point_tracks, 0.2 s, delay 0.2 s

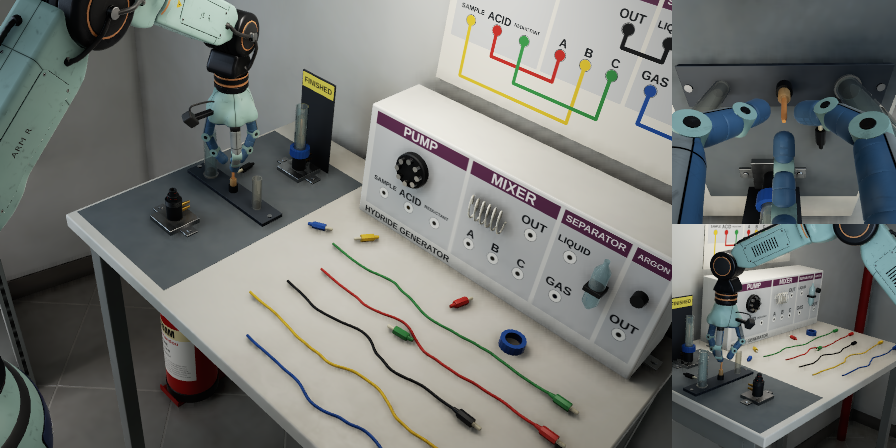R -194 -122 1279, -8 79 61, -26 -61 75, 21, tips 0 -21 146, 15 9 145, -15 9 145. Base. Camera 1641, 8 -79 -61
0: (230.7, 100.7, 1.206)
1: (233.4, 164.1, 1.263)
2: (230.2, 152.3, 1.294)
3: (0.000, -0.021, 0.146)
4: (0.015, 0.009, 0.145)
5: (-0.015, 0.009, 0.145)
base: (0.000, 0.000, 0.000)

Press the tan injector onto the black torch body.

0: (230.8, 122.2, 1.231)
1: (233.8, 184.1, 1.288)
2: (230.3, 170.5, 1.322)
3: (0.000, -0.022, 0.146)
4: (0.018, 0.011, 0.146)
5: (-0.018, 0.011, 0.146)
